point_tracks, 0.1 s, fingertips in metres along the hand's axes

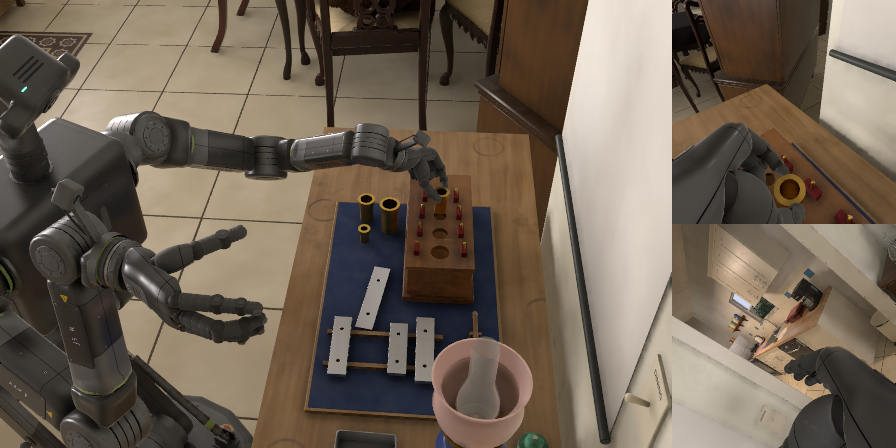R -102 53 833, 97 -20 12, 23 71 -66, 96, tips 15 -12 123, 21 106 124, 4 106 125, -13 107 122, -28 104 102. L 222 -72 1585, 51 76 39, -44 62 -65, 18, tips 15 -24 124, 15 -67 125, 6 -45 62, -10 -43 56, -22 -41 51. Base. Camera 1233, -5 -73 -68
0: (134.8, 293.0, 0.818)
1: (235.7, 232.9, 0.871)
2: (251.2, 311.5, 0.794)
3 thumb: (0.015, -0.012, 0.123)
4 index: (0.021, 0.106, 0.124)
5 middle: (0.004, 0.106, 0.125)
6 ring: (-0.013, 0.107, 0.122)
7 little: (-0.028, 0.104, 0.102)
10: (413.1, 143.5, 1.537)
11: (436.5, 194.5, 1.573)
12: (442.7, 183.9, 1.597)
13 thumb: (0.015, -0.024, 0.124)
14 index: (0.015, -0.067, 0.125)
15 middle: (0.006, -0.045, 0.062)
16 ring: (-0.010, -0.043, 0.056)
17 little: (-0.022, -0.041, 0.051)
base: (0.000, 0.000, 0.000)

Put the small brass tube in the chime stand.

0: (134.9, 293.6, 0.818)
1: (235.9, 233.6, 0.871)
2: (251.3, 312.3, 0.794)
10: (412.9, 146.3, 1.546)
11: (437.4, 194.8, 1.586)
12: (441.0, 188.5, 1.601)
13 thumb: (0.016, -0.035, 0.122)
14 index: (0.017, -0.057, 0.122)
15 middle: (0.006, -0.044, 0.063)
16 ring: (-0.010, -0.044, 0.056)
17 little: (-0.021, -0.041, 0.051)
